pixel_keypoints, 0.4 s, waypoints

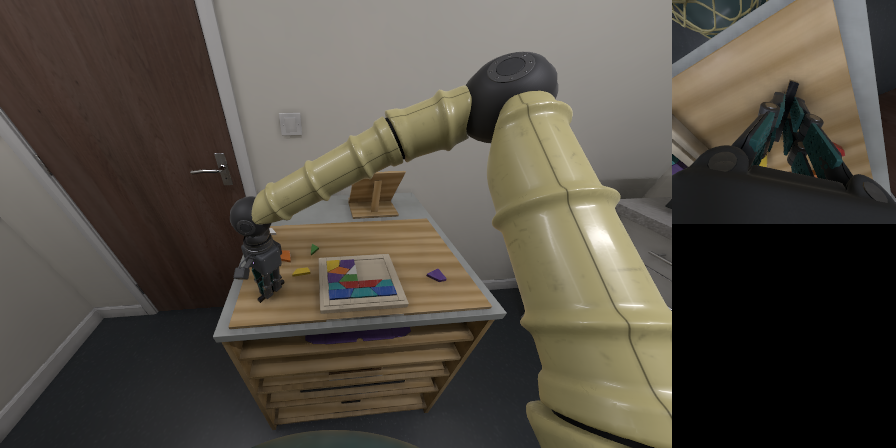R -181 172 616, 0 81 58, -79 -36 50, 11. Base. Camera 532, 0 -82 -58

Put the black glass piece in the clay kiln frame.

R424538486435590490430584485
